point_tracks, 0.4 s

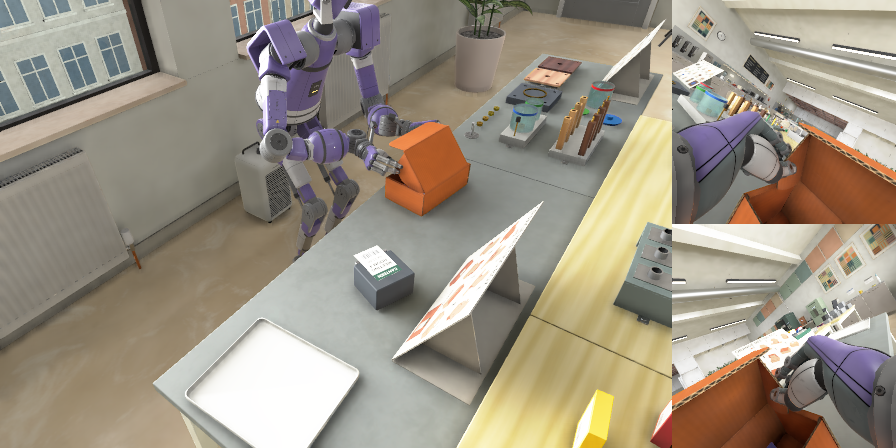R 198 -176 1489, 84 49 -23, -40 29 -87, 1, tips 21 36 124, 28 57 127, 6 47 123, -10 43 55. L 372 -285 1614, 47 72 -51, -85 52 -6, 0, tips 20 -40 124, 26 -57 127, 7 -50 123, -10 -43 56. Base. Camera 925, -3 -78 -62
0: (364.6, 150.9, 1.516)
1: (397.7, 167.3, 1.498)
2: (395.8, 168.5, 1.479)
3: (0.021, 0.036, 0.124)
4: (0.028, 0.057, 0.127)
5: (0.006, 0.047, 0.123)
6: (-0.010, 0.043, 0.055)
10: (422.6, 120.1, 1.675)
11: (439.7, 142.5, 1.613)
12: (444.6, 139.5, 1.614)
13: (0.020, -0.040, 0.124)
14: (0.026, -0.057, 0.127)
15: (0.007, -0.050, 0.123)
16: (-0.010, -0.043, 0.056)
base: (0.000, 0.000, 0.000)

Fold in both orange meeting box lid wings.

0: (363.3, 146.4, 1.504)
1: (396.5, 163.9, 1.500)
2: (394.2, 165.8, 1.472)
3: (0.020, 0.030, 0.124)
4: (0.029, 0.064, 0.126)
5: (0.007, 0.057, 0.123)
6: (-0.010, 0.042, 0.057)
10: (422.4, 120.8, 1.674)
11: (438.9, 143.7, 1.612)
12: (443.8, 140.8, 1.613)
13: (0.010, -0.060, 0.115)
14: (0.020, -0.037, 0.119)
15: (0.006, -0.044, 0.120)
